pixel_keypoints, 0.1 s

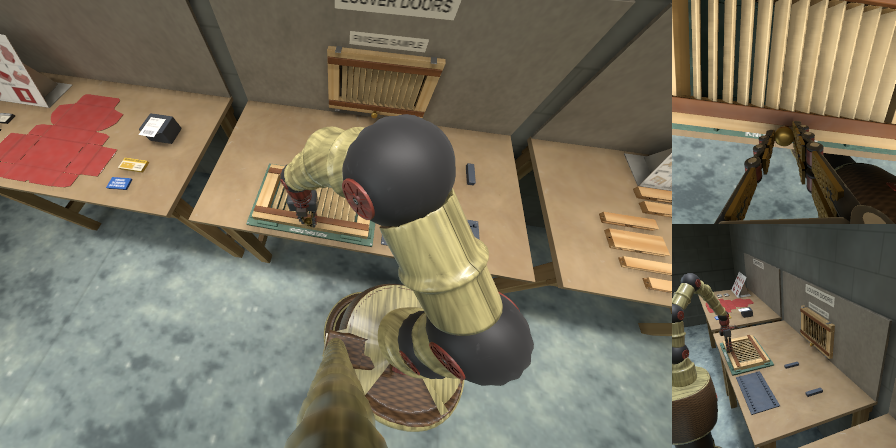R -107 -15 857, 0 40 92, 100 1 -1, 29. Base. Head 11 66. Camera 850, 0 -41 -91

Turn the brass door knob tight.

R467470502469493502474493502 B500500500
